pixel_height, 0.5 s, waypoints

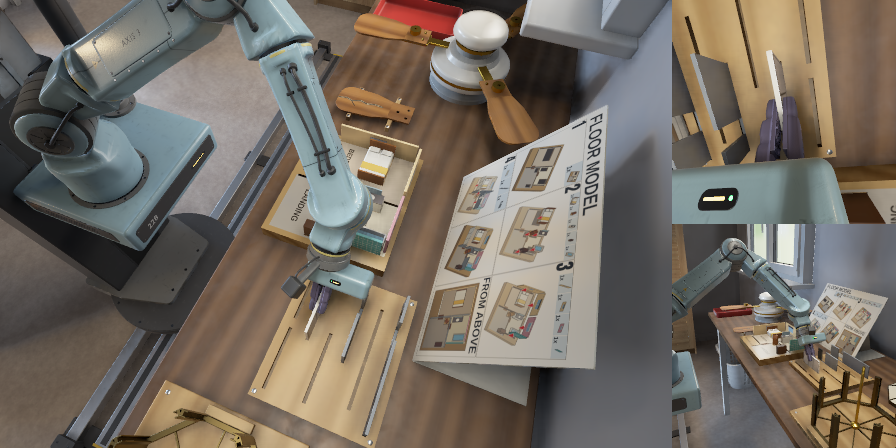R -30 631 207, -20 82 -53, -93 1 37, 4. Base. Camera 688, 0 87 50, 100 0 0

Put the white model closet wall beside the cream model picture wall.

R316280114500500500496 B500500500
